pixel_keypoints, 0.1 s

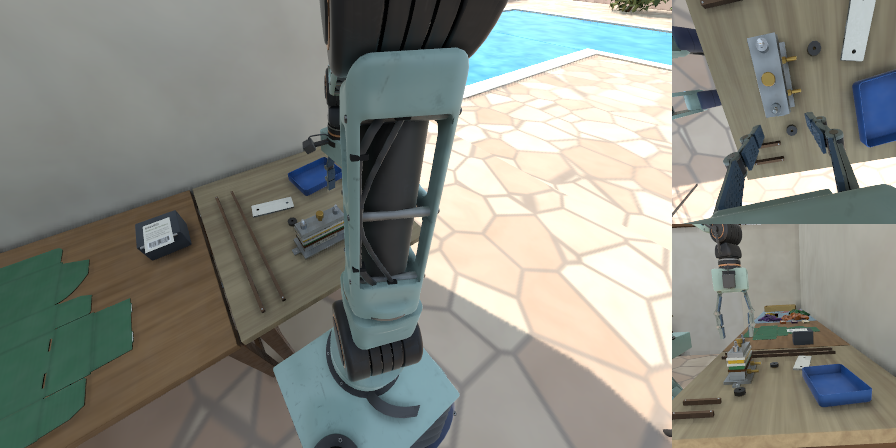R 11 -97 666, -1 63 77, -60 -62 50, 74. Camera 626, 0 -64 -77

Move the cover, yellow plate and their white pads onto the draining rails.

R487411463497478465480449470
